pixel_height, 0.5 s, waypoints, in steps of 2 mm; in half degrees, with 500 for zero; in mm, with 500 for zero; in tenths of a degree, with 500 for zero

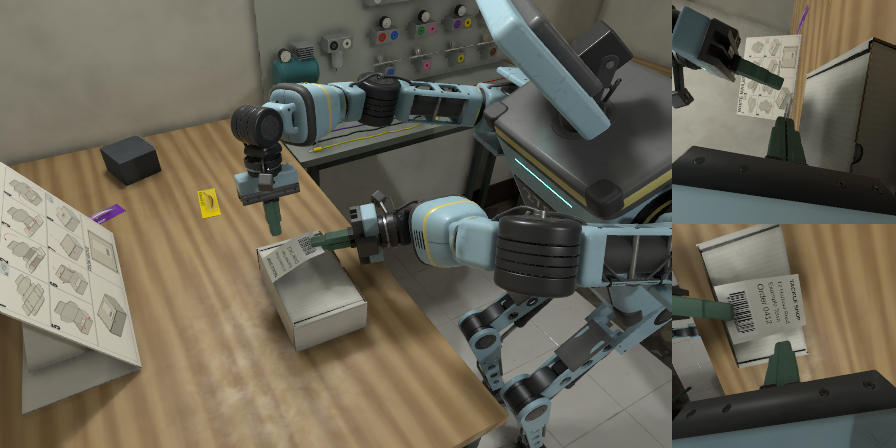R -124 585 701, 9 98 -20, -92 0 -40, 0. L -38 594 665, -98 19 -6, 19 98 0, 0. Base. Camera 1550, 0 63 77, 100 1 0

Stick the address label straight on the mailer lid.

R283249474500499500500 L329255456500500500499 B500500500
